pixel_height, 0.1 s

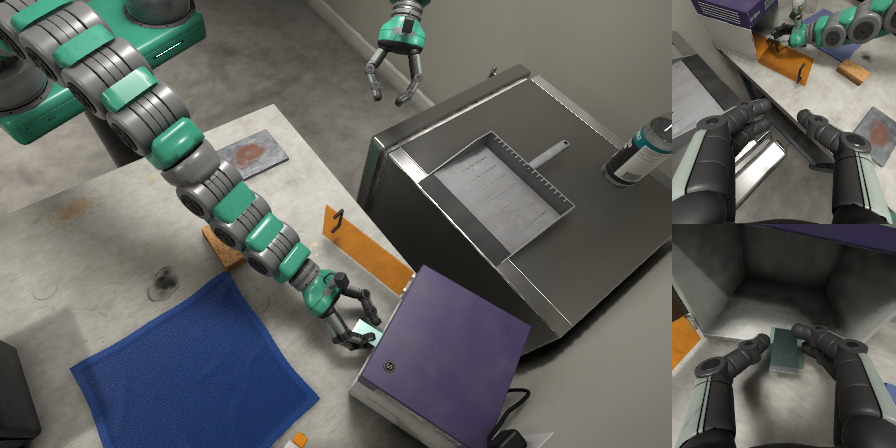R 130 758 215, 78 38 -50, -46 -19 -87, 28, tips 0 -24 145, 12 16 144, -12 27 147. L 160 572 643, -14 62 -77, -98 0 19, 28, tips 0 23 146, 12 -22 147, -12 -22 146. Camera 804, 8 86 50, 100 -9 0

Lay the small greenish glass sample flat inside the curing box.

R382339040500500500486t500509497i500500500m500487496 L389095232500500500501t500500500i500500500m500499500
